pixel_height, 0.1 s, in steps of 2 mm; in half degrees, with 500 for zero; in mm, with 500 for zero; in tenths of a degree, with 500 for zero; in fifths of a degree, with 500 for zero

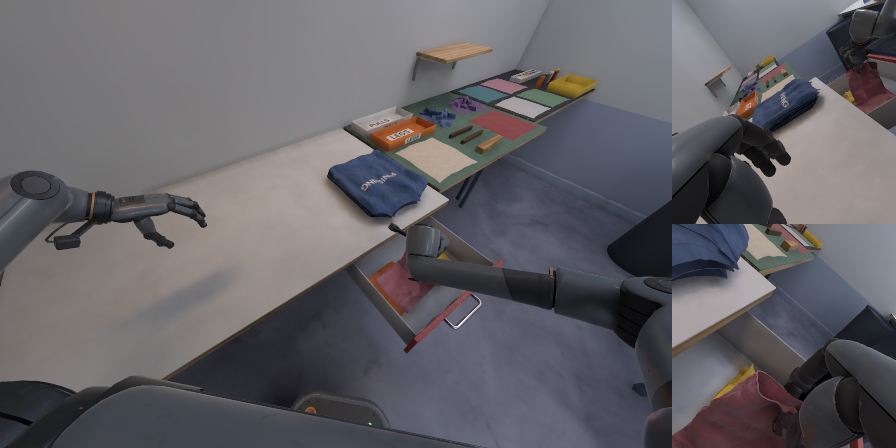R 291 619 423, 7 100 6, 78 -9 62, 0, tips 16 45 121, 24 55 125, 6 55 125, -13 49 121. L -366 428 351, 25 96 7, -75 24 -61, 70, tips 17 -4 124, 27 -90 125, 6 -90 125, -16 -90 121. Base. Head 9 49. Camera 1437, 0 75 66, 100 0 0

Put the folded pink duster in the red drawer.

R420256404506500493500t506528484i498478489m500489494r500500500 L183231505500500500499t500500500i500500500m500500500r500500500 B500500500
